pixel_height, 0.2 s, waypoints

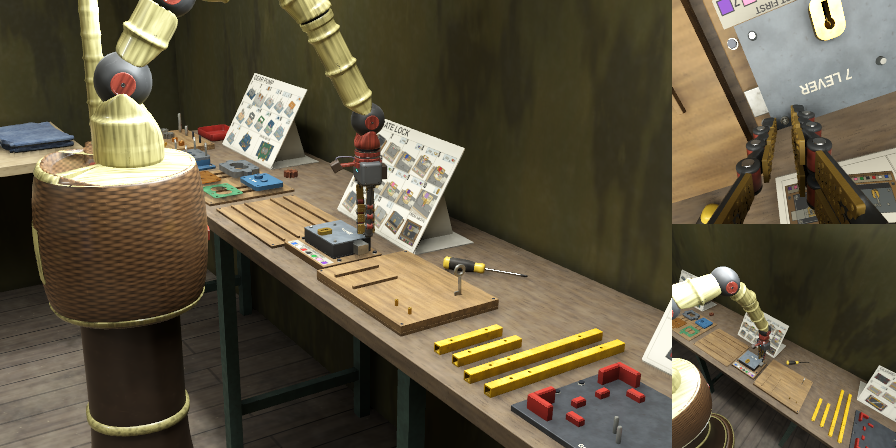R 72 728 2056, 0 100 0, -22 0 97, 15. Base. Camera 801, 0 33 94, 100 1 0

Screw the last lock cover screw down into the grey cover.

R365226073500437500500 B500500500
